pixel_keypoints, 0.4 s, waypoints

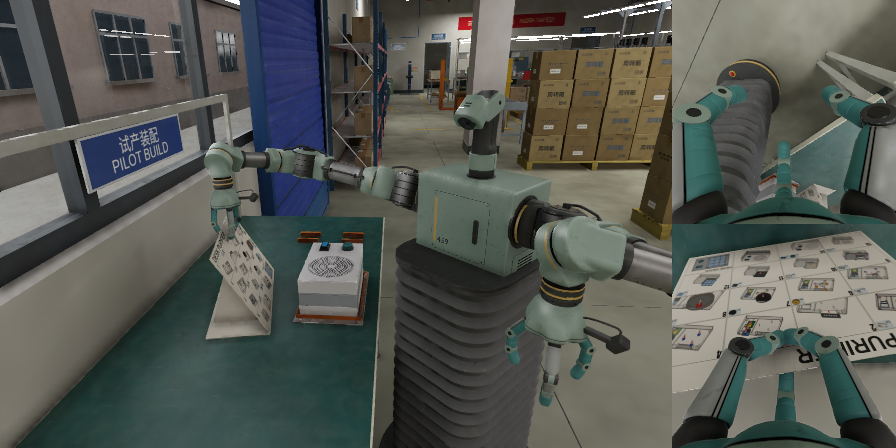R -332 34 1306, 6 96 26, -52 26 -81, 1, tips 0 -5 146, 7 2 145, -9 10 147. L 351 252 700, 3 93 37, -41 35 -85, 93, tips 0 55 146, 47 -27 146, -47 -27 146. Base. Camera 1545, -3 -93 -36

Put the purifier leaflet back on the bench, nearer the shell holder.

R388461501395514504388519498t500511493i485493490m516487488 L718631500707759497706691503t500499501i500500500m500500500 B500500500
